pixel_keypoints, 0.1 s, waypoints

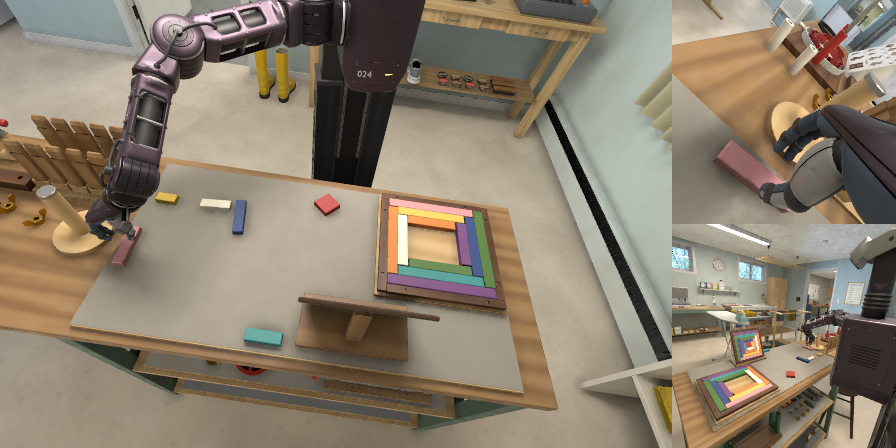R -459 24 685, -9 58 81, -99 -8 -6, 31, tips 13 17 105, 20 61 105, 5 61 105, -8 34 55, -18 33 50. Base. Camera 665, 9 -58 -81

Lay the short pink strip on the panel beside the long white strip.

R261472526299525522278523522t500500500i500499500m500500500r500500499l500500500 B500500500
